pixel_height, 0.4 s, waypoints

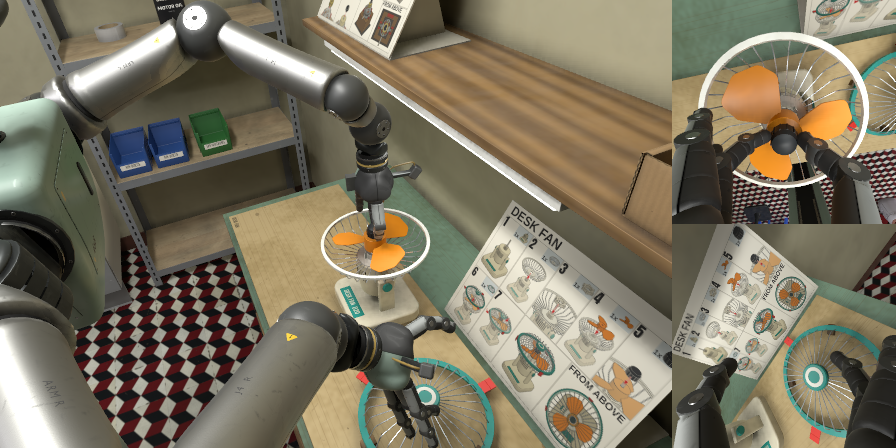R 99 625 430, 72 66 22, -30 58 -76, 108, tips 0 -64 146, 23 103 129, 0 61 147, -23 103 129. L 26 603 765, 0 100 -1, 11 -1 -99, 29, tips 0 24 145, 23 -85 143, 0 -23 146, -23 -80 144. Base. Camera 850, -6 61 79, 100 10 0

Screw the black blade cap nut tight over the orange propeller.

R425375171442437487474t500510500i500500500m500482499r500500500 L374215272500498499513t500508500i500487492m500494500r500486492 B500500500
